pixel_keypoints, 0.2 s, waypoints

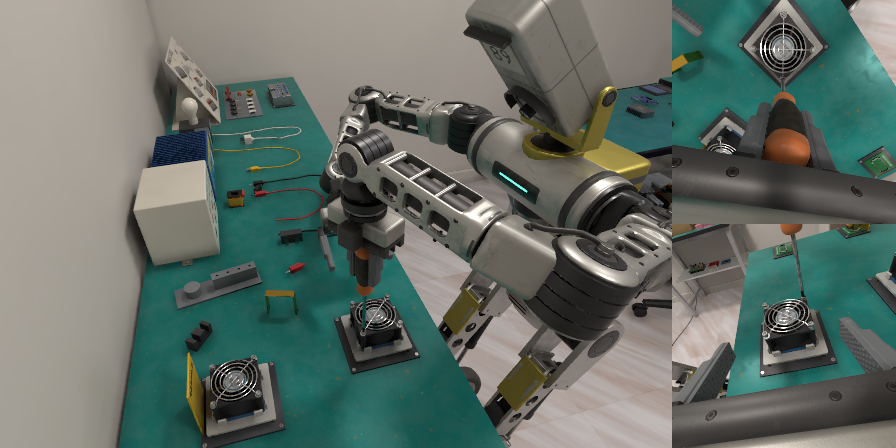R 49 69 863, 24 83 -50, -97 18 -18, 110. L 46 78 693, 4 81 59, 74 38 -56, 29. Base. Camera 694, -3 -80 -59

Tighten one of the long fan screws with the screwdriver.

R508477501553541500492559501 L527482501530579510524567492 B500500500
